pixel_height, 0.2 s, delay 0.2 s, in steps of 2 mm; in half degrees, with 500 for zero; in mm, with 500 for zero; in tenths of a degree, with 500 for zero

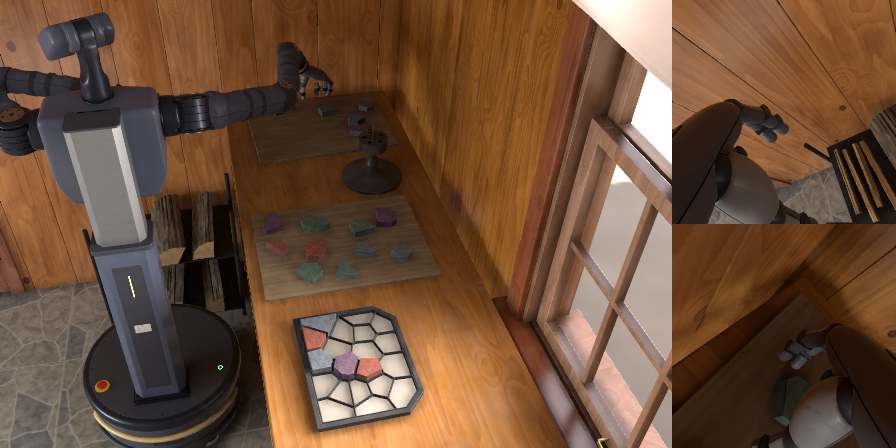R -79 1259 2228, 0 100 0, 88 0 47, 79, tips 15 0 125, 24 94 126, 6 94 125, -10 40 66, -22 40 59. L -766 1198 1906, 0 100 0, 34 0 -94, 85, tips 15 3 125, 24 -97 125, 6 -97 126, -10 -40 66, -21 -39 59. Base. Camera 2143, 0 64 76, 100 0 0

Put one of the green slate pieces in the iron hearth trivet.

R319094444500502500492t500504500i500497500m500496500r500500499l500500500 L099127473500500500501t500500500i500500500m500500500r500500500l501500499 B500500500
